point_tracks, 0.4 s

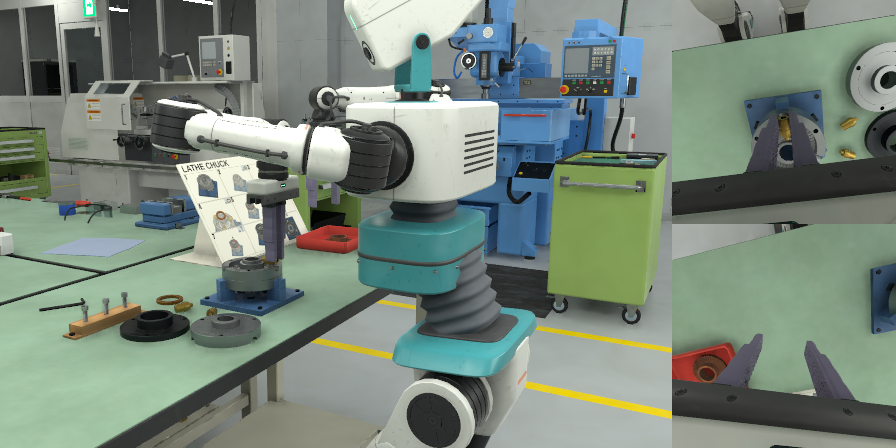R -30 -59 1718, 0 98 20, -77 13 -62, 64. L -131 66 1437, 0 98 20, -50 17 -85, 17. Base. Camera 1256, 0 -98 -20
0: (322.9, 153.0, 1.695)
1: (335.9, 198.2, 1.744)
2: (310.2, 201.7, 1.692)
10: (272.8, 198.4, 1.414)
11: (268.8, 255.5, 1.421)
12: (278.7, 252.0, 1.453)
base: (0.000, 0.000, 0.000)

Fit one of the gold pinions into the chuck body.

0: (322.8, 153.1, 1.695)
1: (336.0, 198.2, 1.745)
2: (310.1, 201.8, 1.692)
10: (272.9, 202.2, 1.417)
11: (271.2, 258.3, 1.432)
12: (276.5, 256.3, 1.449)
